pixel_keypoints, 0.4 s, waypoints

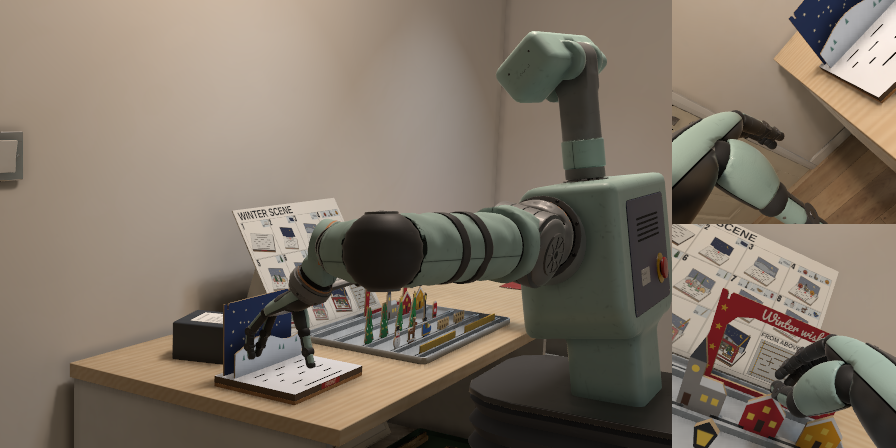R 185 149 2245, -60 80 1, -65 -49 58, 8, tips 17 45 99, 18 66 106, 4 66 105. L -81 199 1430, -3 99 12, 86 9 -51, 81, tips 13 10 103, 18 -89 104, 3 -90 105. Base. Camera 508, 4 -99 -13

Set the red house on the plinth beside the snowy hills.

R605554503578618503572612501t500500500i500500500m500500500 L448579500474704500419688500
